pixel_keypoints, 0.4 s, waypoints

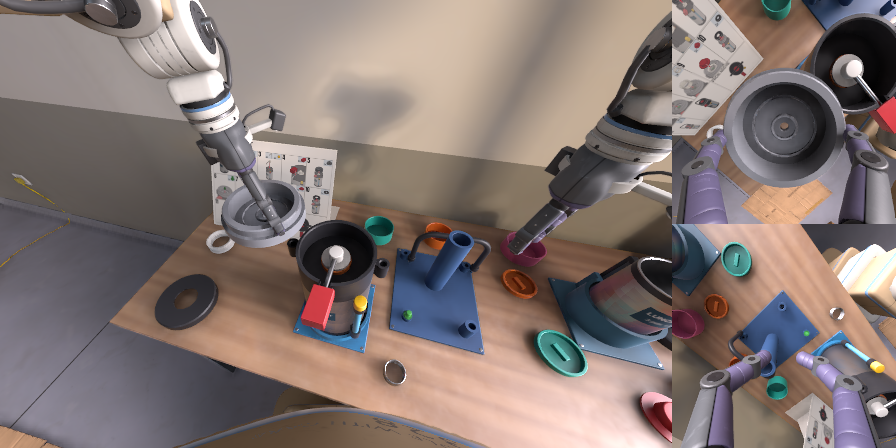R 291 25 340, 0 68 73, -87 36 -34, 28, tips 0 -23 146, 0 22 147. L -134 -39 401, 12 62 77, 56 60 -57, 126, tips 0 74 146, 0 -72 146. Base. Camera 594, 0 -68 -73

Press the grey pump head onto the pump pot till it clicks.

R757423501699513503680533498t500501500i500499500 L453382403486524404463444432t500460506i500558501 B500500500
